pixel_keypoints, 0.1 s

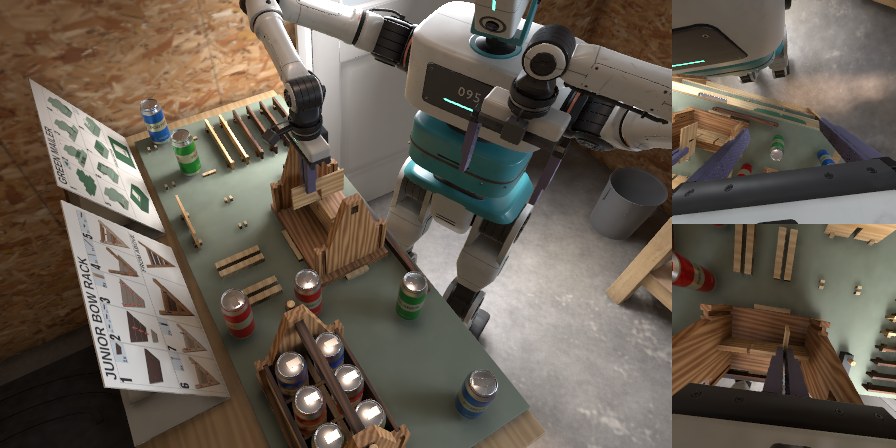R -63 -90 1111, -1 62 79, -49 -69 53, 5. L 302 -82 877, 0 62 78, 80 47 -37, 128. Base. Camera 967, 0 -62 -78

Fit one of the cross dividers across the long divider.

R472395504475452509471444505 L681357500 B500500500
